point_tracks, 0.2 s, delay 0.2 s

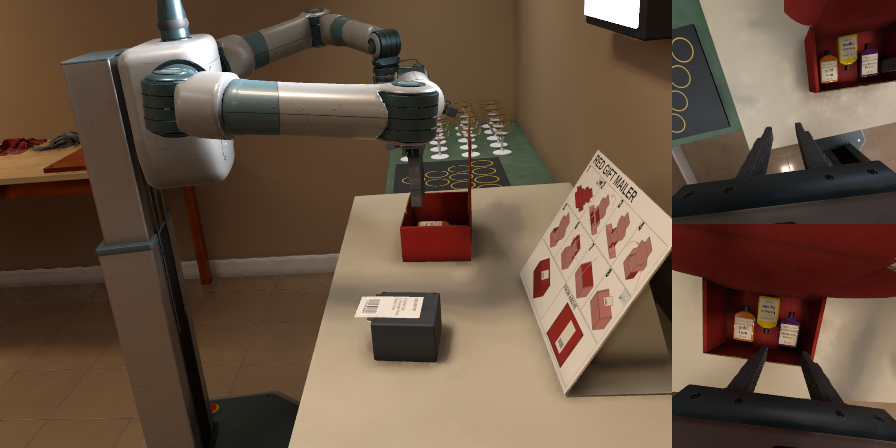R 192 -64 1501, 10 93 35, -20 37 -91, 61. L 151 -221 1741, 11 93 36, -20 37 -91, 41. Base. Camera 632, -11 -93 -36
0: (414.1, 145.4, 1.459)
1: (418.6, 189.9, 1.538)
2: (415.7, 201.3, 1.464)
10: (387.6, 97.0, 1.698)
11: (389.6, 144.3, 1.713)
12: (392.4, 138.4, 1.768)
base: (0.000, 0.000, 0.000)

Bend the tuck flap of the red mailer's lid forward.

0: (413.6, 145.3, 1.458)
1: (418.2, 189.9, 1.537)
2: (415.3, 201.3, 1.463)
10: (387.2, 96.8, 1.696)
11: (389.2, 144.1, 1.712)
12: (392.0, 138.2, 1.767)
base: (-0.040, 0.053, -0.135)
